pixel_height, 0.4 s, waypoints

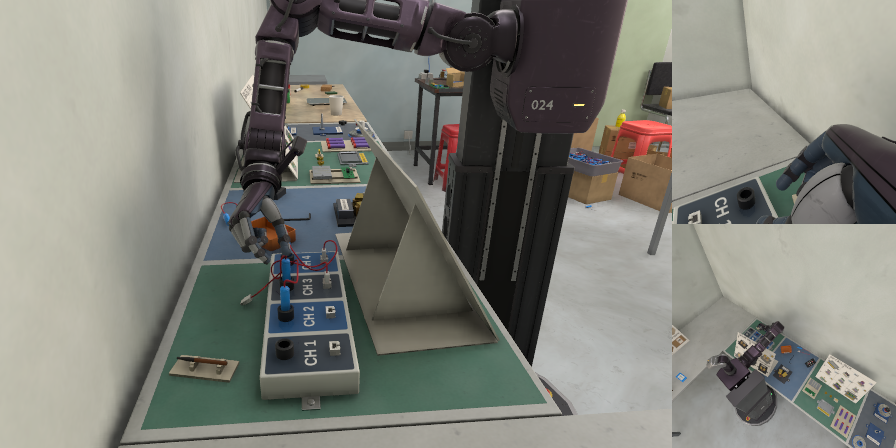R -91 319 603, 48 73 -48, -65 -7 -76, 15, tips 13 20 105, 12 58 105, 5 37 62, -8 34 55, -18 33 50. Base. Camera 460, 0 41 91, 100 0 0

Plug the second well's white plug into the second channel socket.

R265240149505490523499t500500500i500500500m500500500r500500500l500499500
